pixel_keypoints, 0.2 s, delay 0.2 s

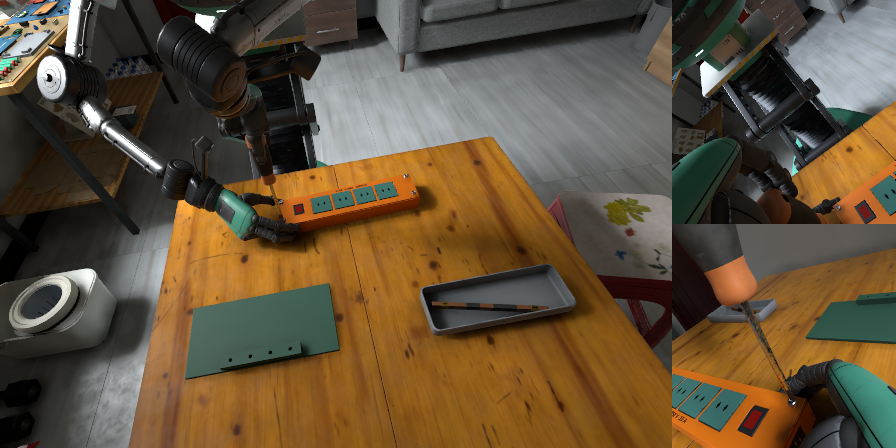R -105 -18 725, 81 4 58, 40 69 -61, 68, tips 15 7 124, 24 92 125, 6 90 125, -10 43 56, -22 42 51. L -120 -123 556, 6 62 79, 16 77 -62, 24, tips 14 -27 124, 23 -65 125, 6 -67 126, -10 -43 56, -21 -38 54. Base. Camera 1237, -10 -64 -77

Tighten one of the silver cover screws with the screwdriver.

R393481500444468494455504507t500529496i499484500m500485498r500499500l500500500 L403275505429389512419377491t503473491i498512496m499515494r500500500l501500500
